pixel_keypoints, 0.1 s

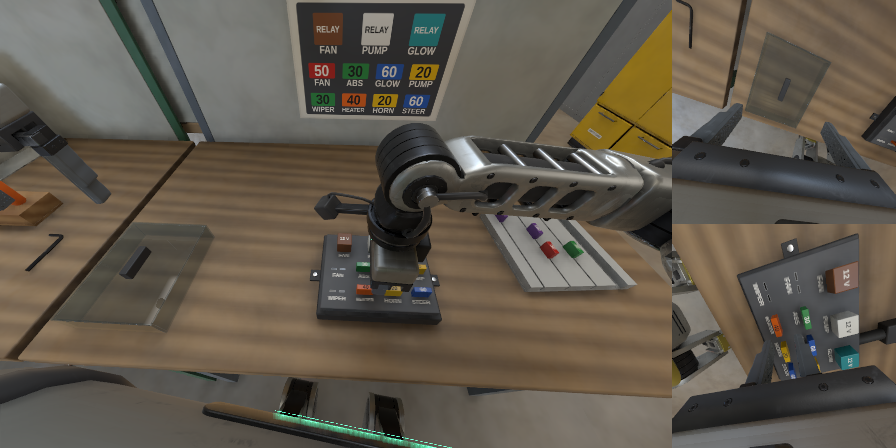R 69 85 360, 0 65 76, 10 -76 64, 29. L -370 -37 287, 0 65 76, 99 -8 7, 110. Base. Head 9 50. Camera 419, 0 -65 -76

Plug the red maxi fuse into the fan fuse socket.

R590491498565586500567547497 L109304501 B500500500 E500500
